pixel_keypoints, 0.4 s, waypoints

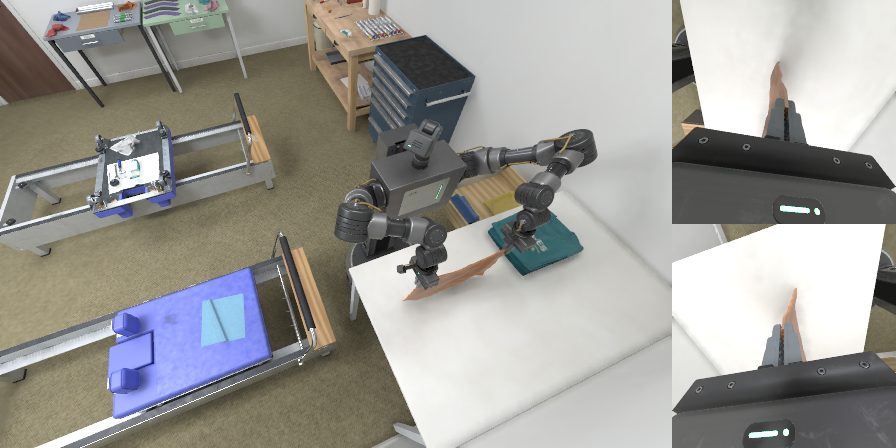R 305 219 1034, 5 60 79, -34 -74 58, 3. L 671 103 1102, 5 60 80, 34 74 -58, 3. Base. Camera 2081, -2 -54 -84

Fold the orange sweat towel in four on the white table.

R591582506586608506580596511 L684529505672557505666546510 B500500500
